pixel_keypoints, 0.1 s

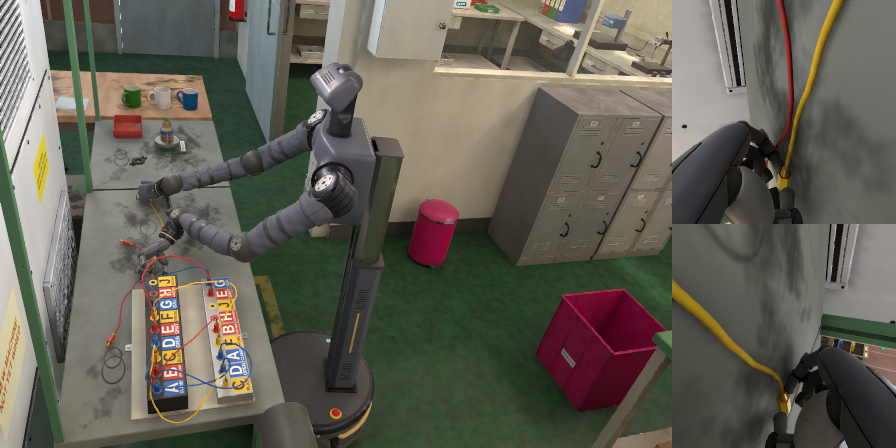R -727 -104 2209, -15 9 98, -99 6 -16, 11, tips 17 27 106, 18 64 107, 6 43 74, -10 40 66, -21 39 60. L -598 184 1815, 14 96 -24, 98 -9 20, 11, tips 17 -27 106, 18 -63 108, 6 -44 74, -10 -40 66, -21 -39 60. Base. Camera 1237, 14 -82 -55

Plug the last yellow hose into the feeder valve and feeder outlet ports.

R311454501320461500315461501t501504500i501496500m500500500l500500500 L314530501321584501314584502t501496500i501504500m500500500r500500500l500500499 B500500500
